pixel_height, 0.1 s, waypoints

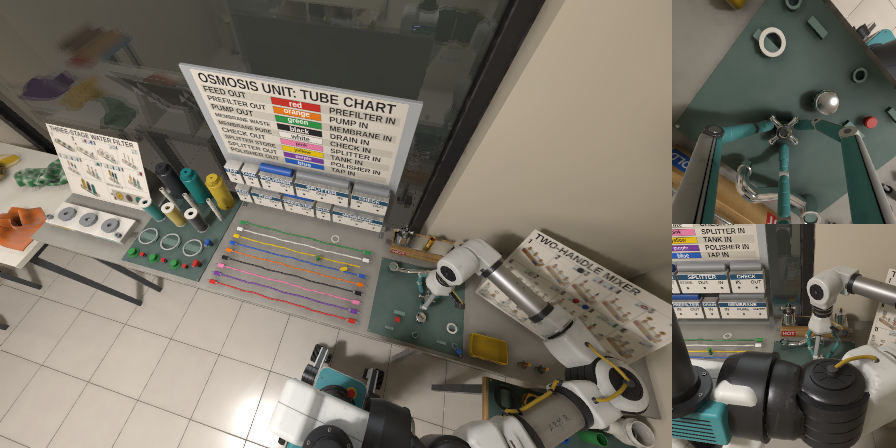R 312 956 266, 0 100 0, -100 0 4, 36, tips 0 -25 199, 21 12 200, -21 12 199. Base. Camera 970, 0 86 51, 100 1 0

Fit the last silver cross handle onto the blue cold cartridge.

R425296014500499500499t500502500i498499500m502499500 B501500500
